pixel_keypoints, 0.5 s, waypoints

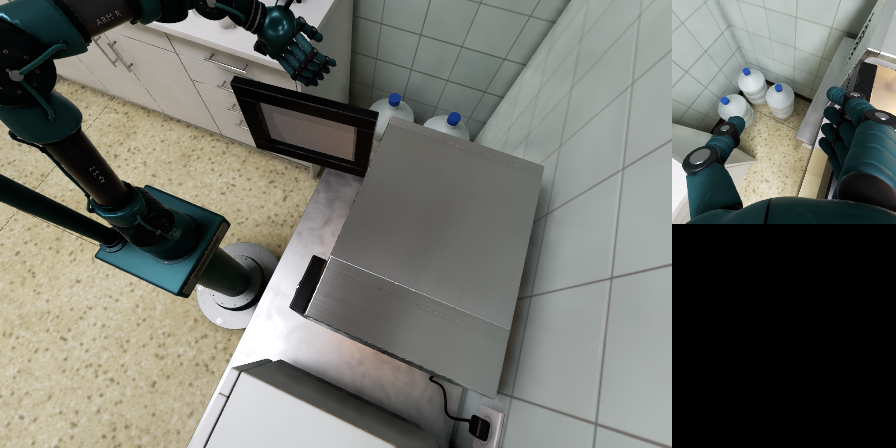R -42 -401 723, 78 13 62, 10 94 -32, 90, tips 0 -55 144, 35 52 147, 12 53 147, -12 53 147, -35 53 147. Camera 1752, 0 -35 -94

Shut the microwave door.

R442227619478251621475301619t500500500i500500500m500500500r500501500l500500500
